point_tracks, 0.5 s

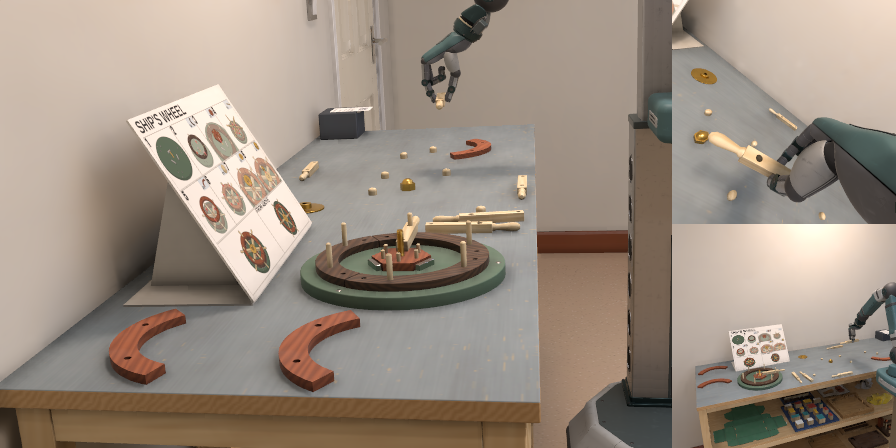R 225 -276 1959, 7 97 24, -94 -2 35, 6, tips 15 31 124, 16 60 125, 7 45 63. Base. Camera 417, -7 -97 -25
0: (437.2, 38.5, 1.930)
1: (445.4, 94.9, 1.954)
2: (433.5, 95.3, 1.964)
3: (0.015, 0.031, 0.124)
4: (0.016, 0.060, 0.125)
5: (0.007, 0.045, 0.063)
base: (0.000, 0.000, 0.000)

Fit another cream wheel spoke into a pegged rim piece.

0: (437.2, 38.5, 1.930)
1: (444.0, 94.9, 1.955)
2: (434.9, 95.2, 1.962)
3: (0.016, 0.040, 0.121)
4: (0.016, 0.052, 0.123)
5: (0.007, 0.045, 0.062)
base: (0.107, 0.000, 0.000)
